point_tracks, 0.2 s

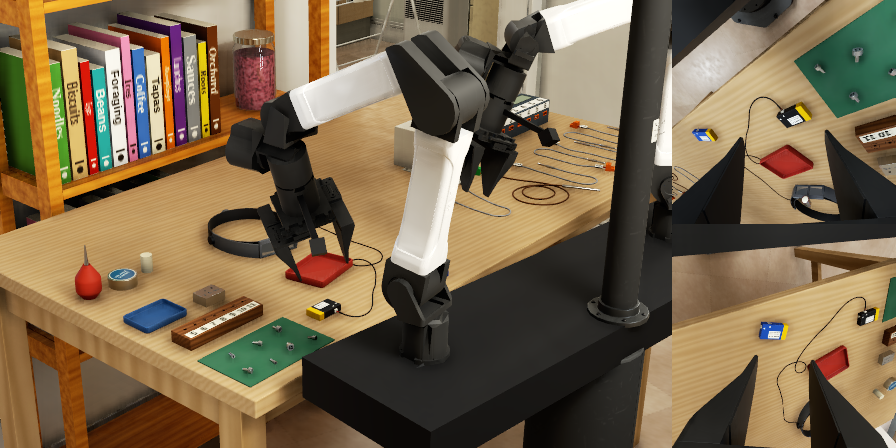R 230 -60 1812, -37 89 26, -78 -15 -61, 46. L -21 60 1654, 18 69 70, -93 35 -10, 71. Camera 830, 0 -92 -40
0: (507.9, 118.3, 1.781)
1: (491.2, 189.5, 1.832)
2: (462.8, 182.7, 1.792)
10: (304.8, 206.8, 1.570)
11: (292.1, 274.6, 1.649)
12: (349.6, 253.0, 1.659)

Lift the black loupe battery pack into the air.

0: (500.9, 124.8, 1.757)
1: (473.6, 191.9, 1.813)
2: (455.9, 189.4, 1.770)
10: (294.1, 215.0, 1.586)
11: (285.0, 274.3, 1.677)
12: (342.9, 262.4, 1.667)
